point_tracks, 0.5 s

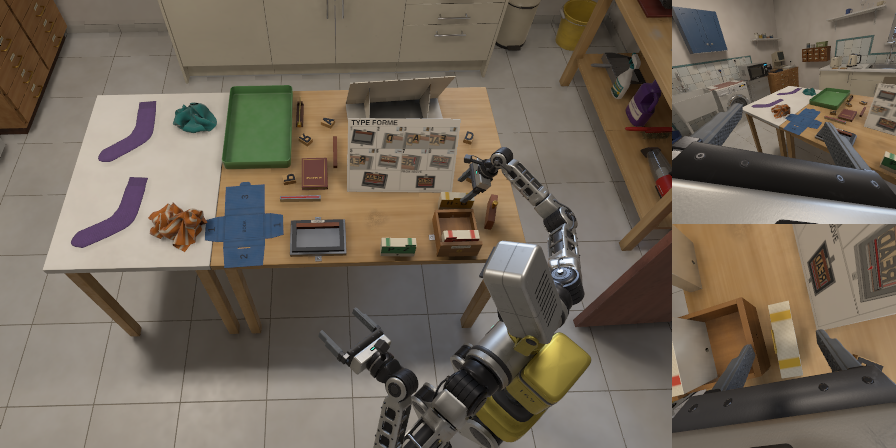R 475 -130 1879, -45 47 76, 3 -85 53, 86. L 12 252 1259, -68 -58 45, 71 -36 61, 110. Base. Camera 1651, 0 -53 -85
0: (483.5, 170.9, 1.787)
1: (463.5, 200.0, 1.850)
2: (460.5, 177.1, 1.907)
10: (373.9, 357.1, 1.205)
11: (357.5, 311.4, 1.298)
12: (321.0, 336.2, 1.219)
base: (0.000, 0.000, 0.000)

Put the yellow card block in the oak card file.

0: (481.0, 175.5, 1.805)
1: (460.6, 200.7, 1.877)
2: (458.9, 183.7, 1.918)
10: (373.9, 357.1, 1.205)
11: (357.5, 311.4, 1.298)
12: (321.0, 336.3, 1.219)
